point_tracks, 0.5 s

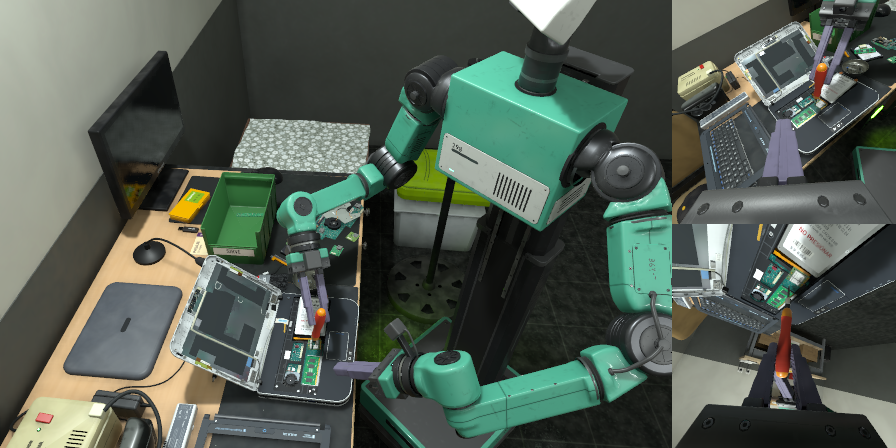R -36 192 1004, 19 97 -13, 92 -13 37, 19. L 11 263 892, -72 15 68, 58 -41 70, 0. Camera 963, 1 -73 -68
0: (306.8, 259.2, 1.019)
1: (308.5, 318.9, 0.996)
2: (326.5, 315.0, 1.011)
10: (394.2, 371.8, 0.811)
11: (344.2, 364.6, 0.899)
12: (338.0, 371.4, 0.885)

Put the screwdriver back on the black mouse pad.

0: (313.8, 239.7, 0.991)
1: (318.7, 299.9, 0.971)
2: (328.1, 298.3, 0.979)
10: (394.1, 372.0, 0.812)
11: (344.2, 364.7, 0.900)
12: (337.9, 371.6, 0.886)
